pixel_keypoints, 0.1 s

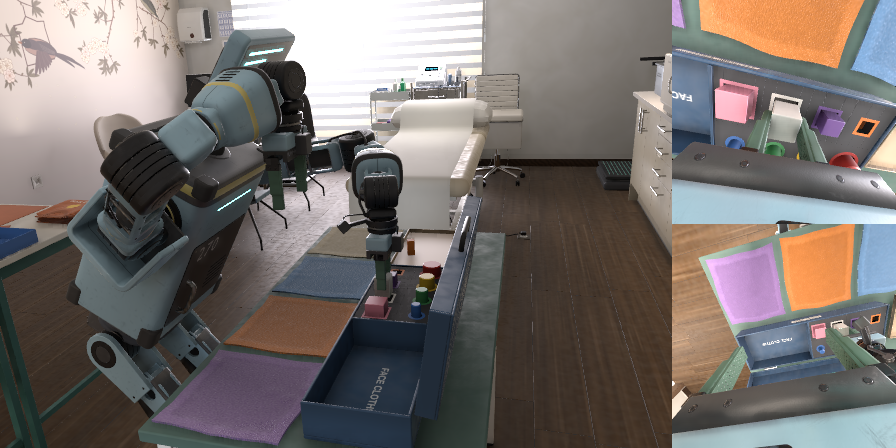R -85 -57 1088, 7 95 32, 29 -32 90, 110. L 108 128 1300, 6 94 32, 30 -32 90, 34. Base. Camera 654, -7 -95 -32

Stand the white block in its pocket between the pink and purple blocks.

R448359500 L545511501549579498544592503 B500500500
